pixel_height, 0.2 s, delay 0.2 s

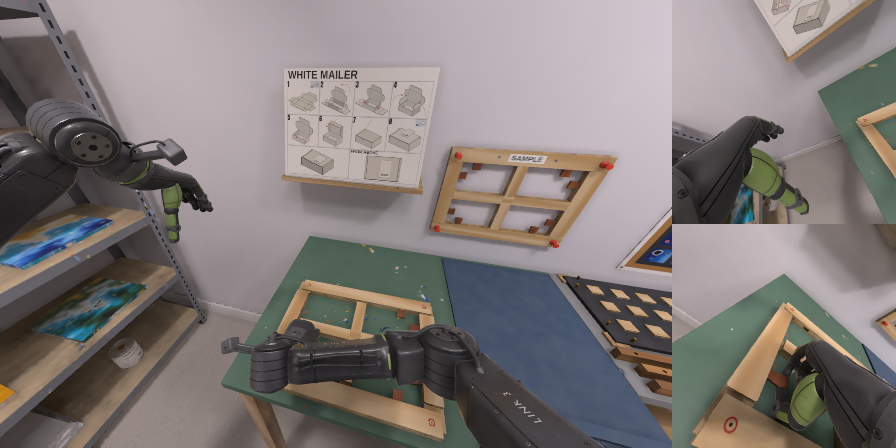R -94 584 309, 1 100 9, 24 -9 97, 9, tips 18 30 107, 18 63 108, 6 45 63, -10 43 55, -22 42 50. L -306 252 405, 0 100 1, -5 1 -100, 96, tips 15 12 123, 21 -106 124, 4 -106 125, -13 -107 122, -28 -104 102. Base. Camera 589, 0 54 84, 100 0 0

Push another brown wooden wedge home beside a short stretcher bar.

R297348005500500500491t501508496i501491496m500500500r500500500l500500500 L191219337500500500500 B500500500
